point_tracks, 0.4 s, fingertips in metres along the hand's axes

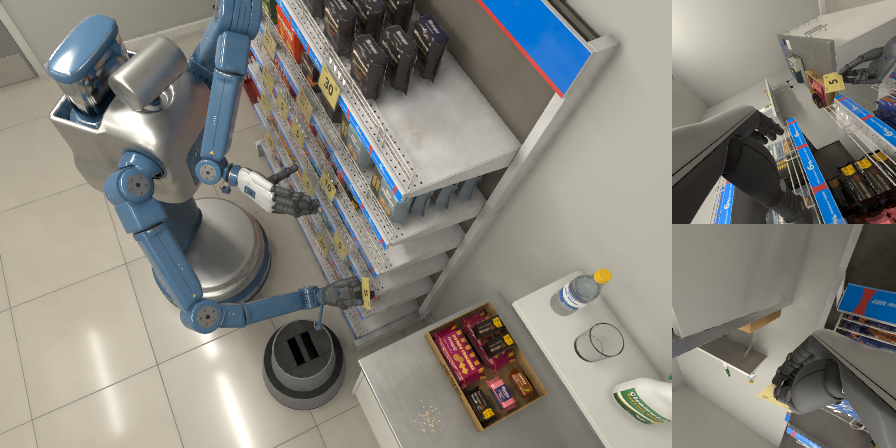R 93 268 1701, 31 -6 -95, 93 -16 32, 0, tips 21 57 176, 33 72 178, 9 76 177, -14 61 80, -31 59 72. L -103 -109 1513, 90 -23 38, -39 -80 45, 136, tips 21 16 175, 30 -148 177, 6 -149 178, -18 -150 173, -40 -147 146. Camera 2550, 4 -46 -89
0: (350.1, 297.7, 1.814)
1: (359.2, 301.1, 1.697)
2: (364.5, 299.8, 1.704)
3 thumb: (0.021, 0.057, 0.176)
4 index: (0.033, 0.072, 0.178)
5 middle: (0.009, 0.076, 0.177)
6 ring: (-0.014, 0.061, 0.080)
7 little: (-0.031, 0.059, 0.072)
10: (264.5, 195.5, 1.467)
11: (292.6, 168.5, 1.548)
12: (311.1, 207.5, 1.478)
13 thumb: (0.021, 0.016, 0.175)
14 index: (0.030, -0.148, 0.177)
15 middle: (0.006, -0.149, 0.178)
16 ring: (-0.018, -0.150, 0.173)
17 little: (-0.040, -0.147, 0.146)

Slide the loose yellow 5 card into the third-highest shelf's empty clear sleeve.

0: (355.1, 299.0, 1.816)
1: (364.8, 302.9, 1.699)
2: (370.2, 301.6, 1.705)
3 thumb: (0.025, 0.074, 0.170)
4 index: (0.031, 0.063, 0.174)
5 middle: (0.008, 0.070, 0.174)
6 ring: (-0.014, 0.062, 0.079)
7 little: (-0.030, 0.059, 0.073)
10: (264.5, 195.4, 1.467)
11: (292.6, 168.4, 1.548)
12: (311.1, 207.3, 1.478)
